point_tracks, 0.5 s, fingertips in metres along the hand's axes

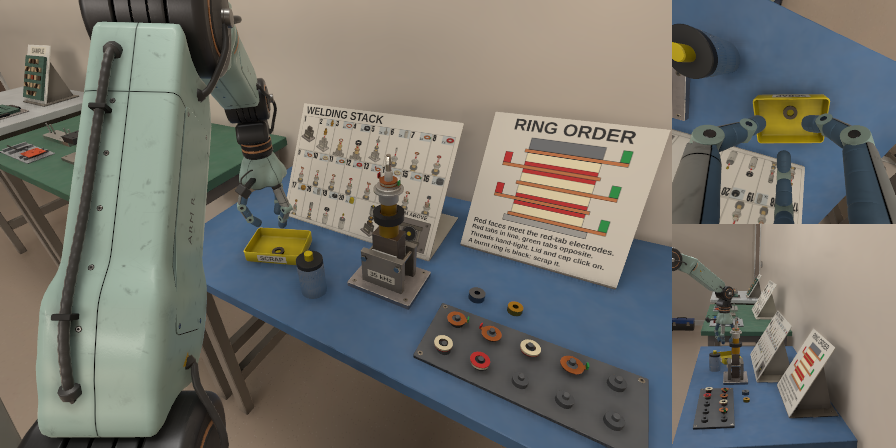R -139 -15 820, 9 82 56, -73 -33 60, 47, tips 0 -32 146, 27 16 146, -28 16 146. Base. Camera 559, -8 -82 -57
0: (260.3, 166.0, 0.752)
1: (281.1, 221.1, 0.800)
2: (261.7, 211.1, 0.840)
3 thumb: (0.000, -0.032, 0.146)
4 index: (0.027, 0.016, 0.146)
5 middle: (-0.028, 0.016, 0.146)
base: (0.000, 0.000, 0.000)

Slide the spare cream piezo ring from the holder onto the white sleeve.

0: (275.2, 176.9, 0.646)
1: (298.1, 240.0, 0.692)
2: (275.0, 227.4, 0.733)
5 middle: (-0.028, 0.015, 0.146)
